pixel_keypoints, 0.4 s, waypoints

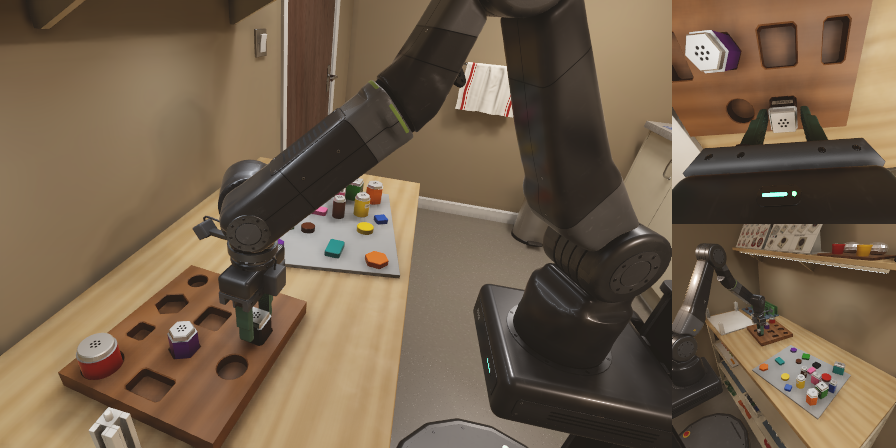R -128 155 592, -7 87 49, 34 -44 83, 47. Camera 497, 8 -86 -50

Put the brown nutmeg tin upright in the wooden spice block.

R423494486414612487435575488
